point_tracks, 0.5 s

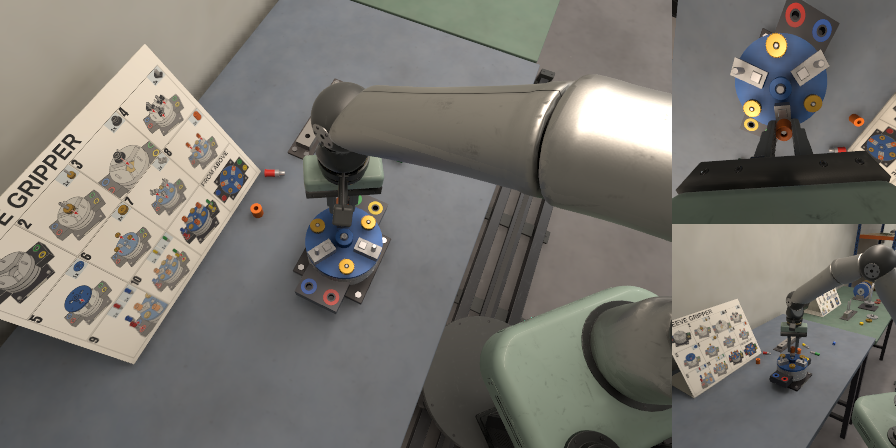R 10 -32 636, 0 40 92, -100 6 -3, 20. Base. Camera 686, 1 -39 -92
0: (342.2, 165.5, 0.526)
1: (353.0, 203.0, 0.636)
2: (329.0, 204.5, 0.635)
base: (0.000, 0.000, 0.000)

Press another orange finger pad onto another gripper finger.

0: (342.7, 165.6, 0.526)
1: (357.5, 202.9, 0.637)
2: (324.6, 204.8, 0.635)
